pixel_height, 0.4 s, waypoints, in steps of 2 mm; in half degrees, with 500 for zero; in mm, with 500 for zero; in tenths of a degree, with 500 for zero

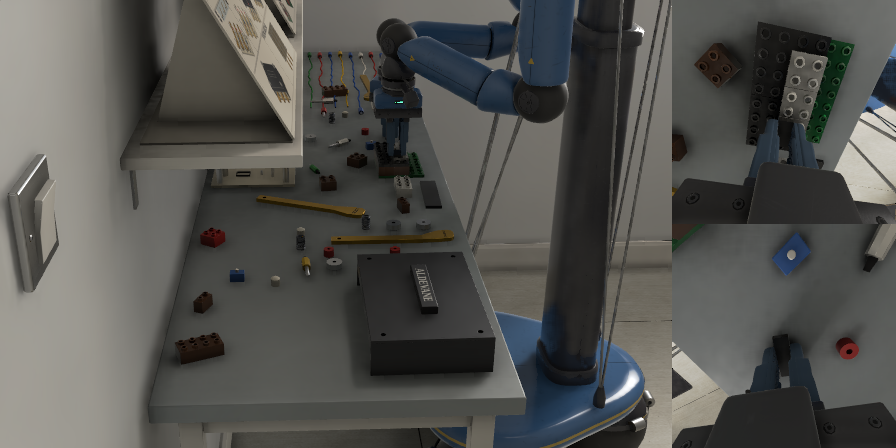R 125 711 2038, 0 100 0, -95 0 31, 15. L 123 671 1814, 0 100 -1, 100 0 5, 15. Base. Camera 1505, 0 42 91, 100 1 0

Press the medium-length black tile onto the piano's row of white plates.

R390130397500500500486 L396147418500500500515 B500500500
